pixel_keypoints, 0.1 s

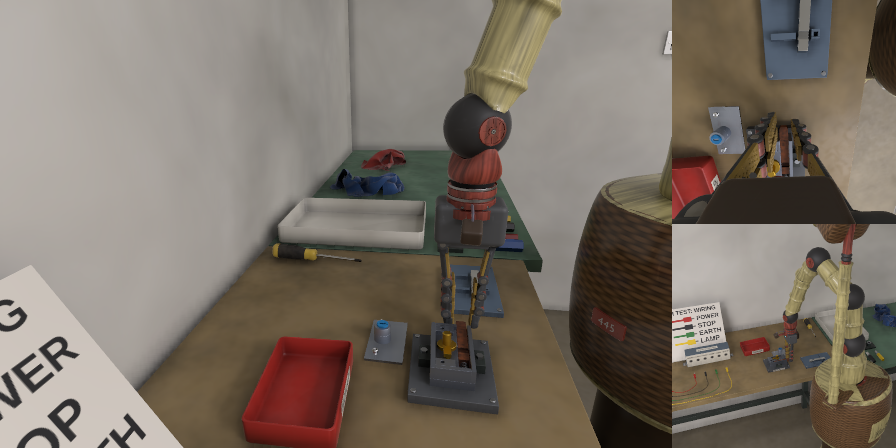R 190 134 634, 4 93 36, 98 4 -22, 23. Camera 412, -4 -93 -36

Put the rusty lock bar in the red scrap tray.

R630527503609633503638637503
